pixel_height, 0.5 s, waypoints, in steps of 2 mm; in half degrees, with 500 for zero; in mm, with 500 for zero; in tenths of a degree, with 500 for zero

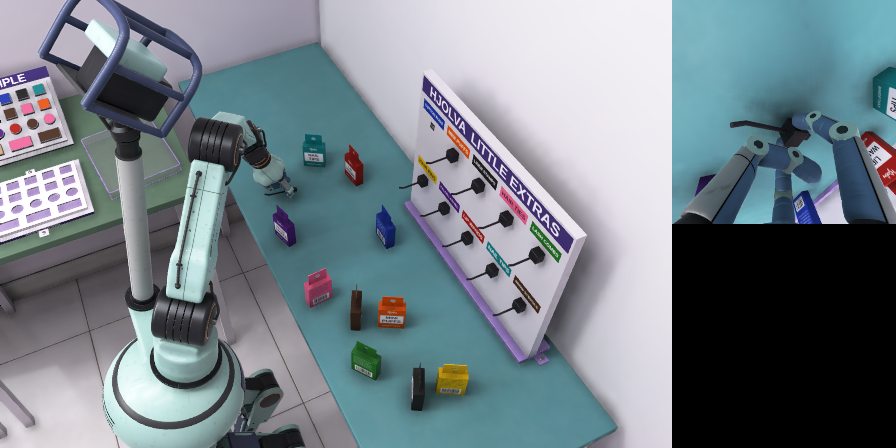R -185 1389 1299, 32 94 11, 89 -34 29, 29, tips 0 28 103, 19 8 146, -17 8 146. Base. Camera 2231, -2 76 64, 100 2 0

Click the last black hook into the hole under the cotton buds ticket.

R326168490500494498485i488499496m512498495
